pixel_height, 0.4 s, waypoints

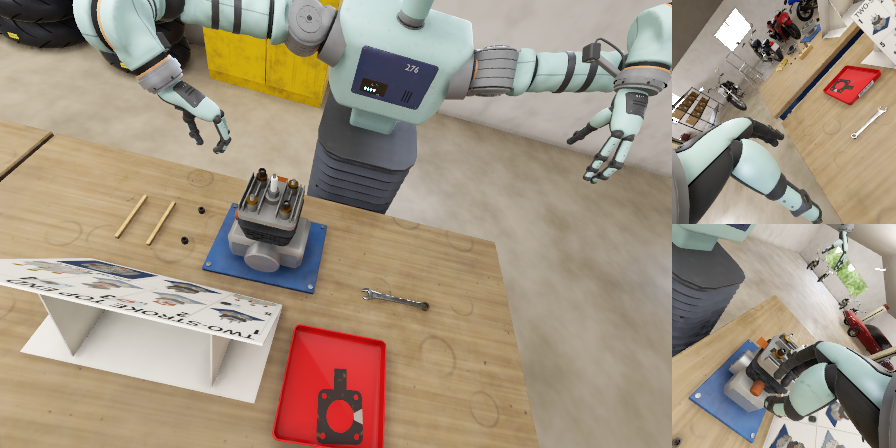R -156 402 446, 0 100 -1, 97 -1 -22, 22, tips 12 22 104, 20 57 106, 5 57 106. L 507 268 413, 0 100 0, 14 0 99, 81, tips 13 10 103, 18 -89 104, 3 -90 105. Base. Camera 665, 17 79 59, 98 -20 0

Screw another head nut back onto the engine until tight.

R190159180501493501499t500500501i500500500m500500500 L581156397500500500500
